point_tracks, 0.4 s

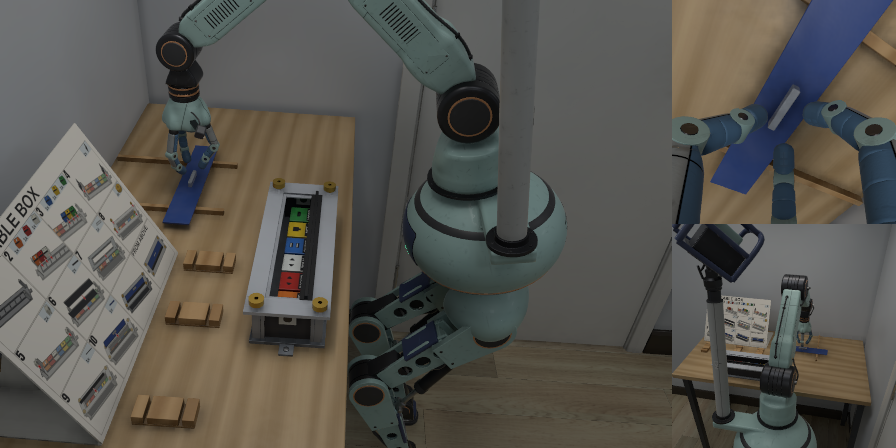R -304 -130 1416, -5 80 59, -100 -6 1, 33, tips 0 -23 147, 22 13 149, -22 12 148. Base. Camera 1620, 6 -80 -59
0: (184.8, 108.8, 1.345)
1: (202.2, 161.5, 1.416)
2: (177.0, 160.0, 1.416)
3: (0.000, -0.023, 0.147)
4: (0.022, 0.013, 0.149)
5: (-0.022, 0.012, 0.148)
base: (0.000, 0.000, 0.000)

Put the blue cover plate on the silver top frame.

0: (184.6, 110.6, 1.348)
1: (201.0, 162.9, 1.419)
2: (177.1, 161.3, 1.420)
3: (0.000, -0.024, 0.147)
4: (0.020, 0.012, 0.147)
5: (-0.020, 0.012, 0.147)
